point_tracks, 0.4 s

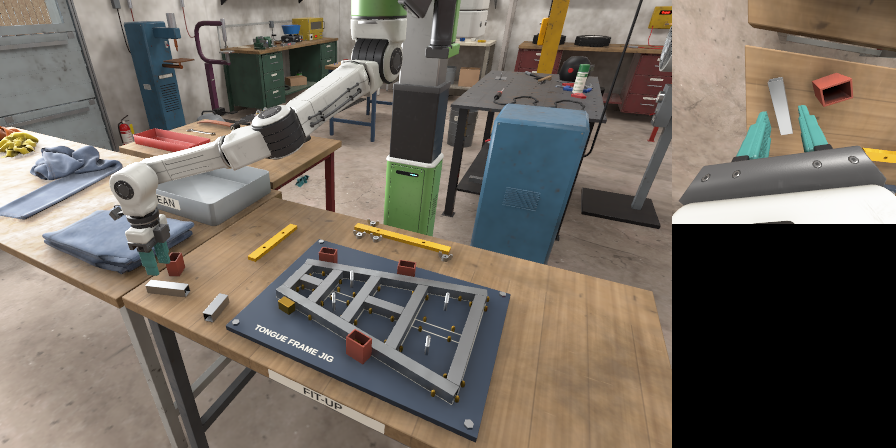R -449 102 980, 1 86 50, 18 -50 85, 40. Base. Camera 658, -1 -87 -50
0: (144.8, 222.5, 0.920)
1: (150.3, 270.7, 0.955)
2: (163.8, 256.7, 1.006)
base: (0.000, 0.000, 0.000)

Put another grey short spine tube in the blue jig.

0: (146.7, 225.2, 0.921)
1: (151.9, 273.3, 0.956)
2: (165.3, 259.2, 1.007)
